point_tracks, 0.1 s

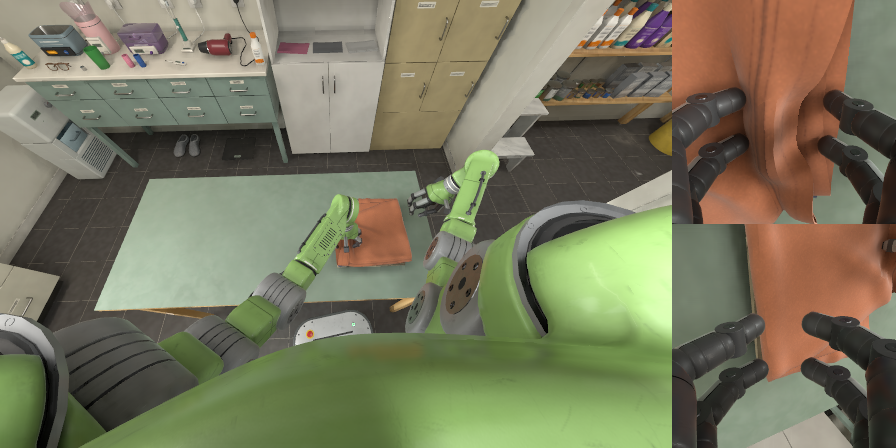R 297 -55 830, -44 42 79, -90 -18 -40, 24, tips 18 -20 146, 18 20 146, -18 20 147, -18 -20 146. L 37 69 885, 5 45 89, -100 4 4, 51, tips 18 34 147, 18 -34 147, -18 -34 147, -18 34 146. Base. Head -12 63. Camera 869, 0 -45 -89
0: (441.5, 190.8, 0.734)
1: (419.6, 209.5, 0.838)
2: (410.6, 207.1, 0.821)
3: (0.018, -0.020, 0.146)
4: (0.018, 0.020, 0.146)
5: (-0.018, 0.020, 0.147)
6: (-0.018, -0.020, 0.146)
10: (343.9, 227.4, 0.778)
11: (335.5, 240.9, 0.887)
12: (353.5, 240.2, 0.884)
13: (0.018, 0.034, 0.147)
14: (0.018, -0.034, 0.147)
15: (-0.018, -0.034, 0.147)
16: (-0.018, 0.034, 0.146)
base: (0.000, 0.000, 0.000)
head: (-0.202, 1.098)

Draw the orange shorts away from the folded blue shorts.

0: (441.5, 190.7, 0.735)
1: (419.5, 209.4, 0.839)
2: (410.6, 207.0, 0.821)
10: (344.2, 227.6, 0.781)
11: (336.3, 241.1, 0.889)
12: (352.9, 240.5, 0.887)
13: (0.018, 0.029, 0.147)
14: (0.018, -0.029, 0.147)
15: (-0.018, -0.029, 0.147)
16: (-0.018, 0.029, 0.146)
